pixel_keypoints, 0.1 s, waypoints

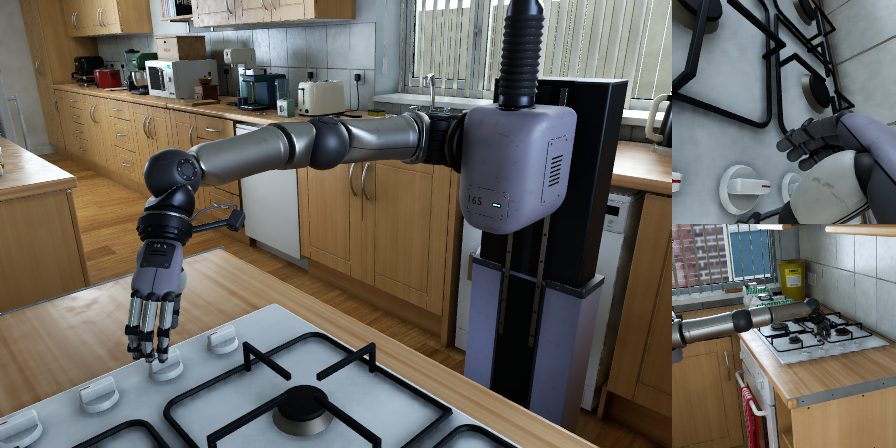R -207 136 608, -10 95 31, 8 32 -95, 61, tips 13 2 104, 18 75 106, 3 76 105, -10 77 102. Camera 1306, -2 -94 -34

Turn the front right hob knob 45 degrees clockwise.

R333561510337676493326716527t500512500i500489500m500488500r500488500
